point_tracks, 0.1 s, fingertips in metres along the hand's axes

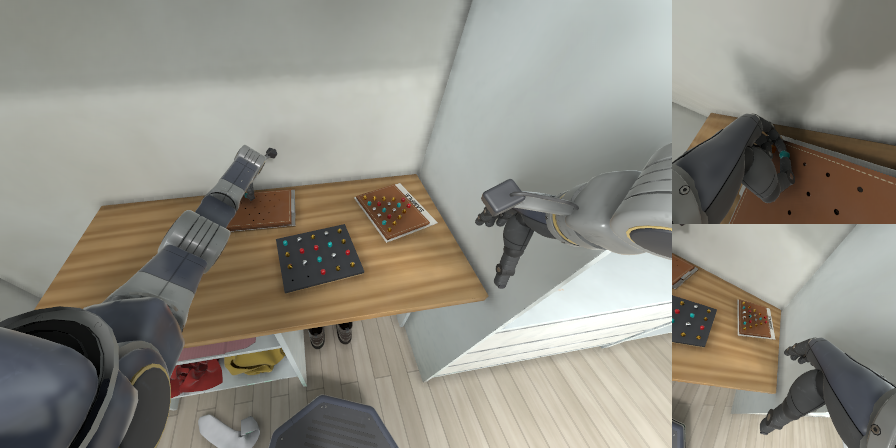R 247 36 398, 0 66 75, 18 -74 65, 96, tips 15 -12 123, 21 106 124, 4 106 125, -13 107 122, -28 104 102. L -316 -92 887, 0 66 75, 82 44 -38, 2, tips 18 -34 106, 19 -57 108, 7 -45 63, -10 -43 55, -22 -42 51. Base. Camera 620, 0 -66 -75
0: (537.2, 187.8, 0.308)
1: (500.4, 278.4, 0.360)
2: (483.7, 219.2, 0.436)
3 thumb: (0.015, -0.012, 0.123)
4 index: (0.021, 0.106, 0.124)
5 middle: (0.004, 0.106, 0.125)
6 ring: (-0.013, 0.107, 0.122)
7 little: (-0.028, 0.104, 0.102)
10: (235.1, 169.0, 0.796)
11: (247.5, 198.2, 0.883)
12: (243.3, 195.7, 0.891)
13 thumb: (0.018, -0.034, 0.106)
14 index: (0.019, -0.057, 0.108)
15 middle: (0.007, -0.045, 0.063)
16 ring: (-0.010, -0.043, 0.055)
17 little: (-0.022, -0.042, 0.051)
base: (0.000, 0.000, 0.000)

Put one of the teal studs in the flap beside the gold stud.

0: (537.1, 187.7, 0.308)
1: (500.3, 278.3, 0.360)
2: (483.5, 219.2, 0.436)
10: (235.1, 169.0, 0.796)
11: (247.6, 198.2, 0.882)
12: (243.1, 195.6, 0.891)
13 thumb: (0.018, -0.033, 0.106)
14 index: (0.018, -0.059, 0.108)
16 ring: (-0.010, -0.044, 0.055)
